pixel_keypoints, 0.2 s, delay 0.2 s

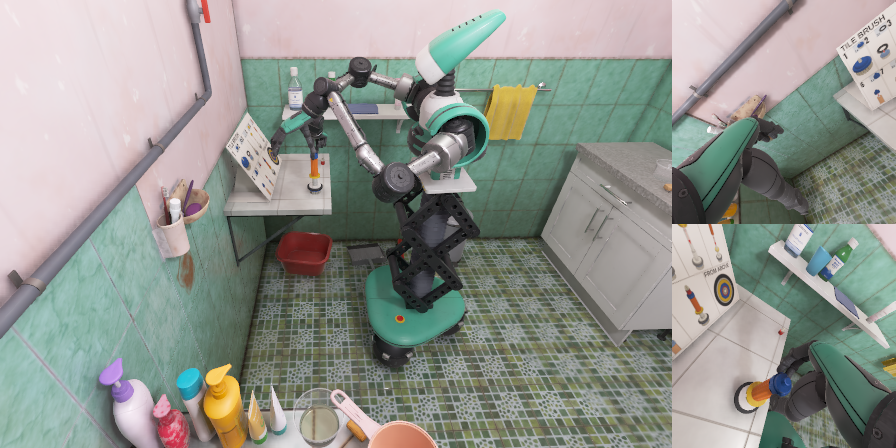R -96 -304 1514, -3 80 59, 9 -59 80, 32, tips 16 23 124, 24 69 125, 6 70 125, -10 43 56, -22 42 51. L -132 -237 1108, 0 81 59, 100 -1 2, 96, tips 15 12 123, 21 -106 124, 4 -106 125, -13 -107 122, -28 -104 102. Base. Camera 1660, 1 -81 -59

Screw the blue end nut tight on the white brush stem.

R477355500483398500472391496t500491500i500509500m500509500r500499503l501497504 L455333500 B500500500
